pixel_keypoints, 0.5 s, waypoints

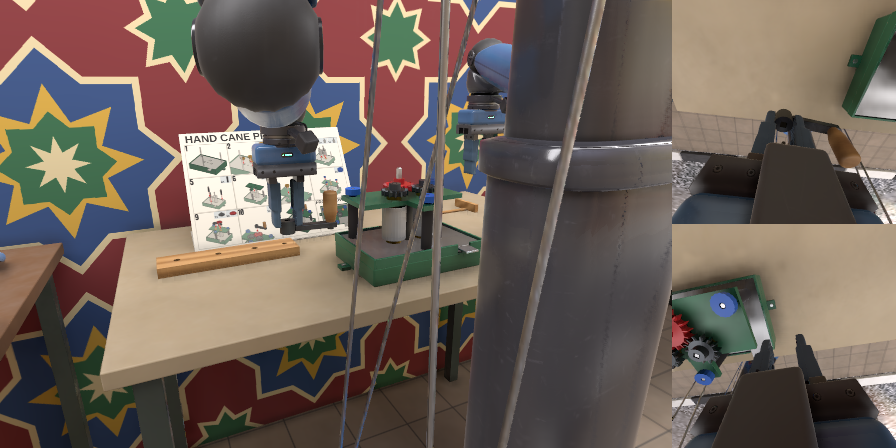R 311 -124 902, 1 96 29, 92 -12 38, 34. L -82 -10 689, 1 96 28, 94 -11 31, 25. Base. Camera 337, -2 -96 -29

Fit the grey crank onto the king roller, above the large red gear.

R675345543660427541678424540 L496333591502434581492436592 B500500500
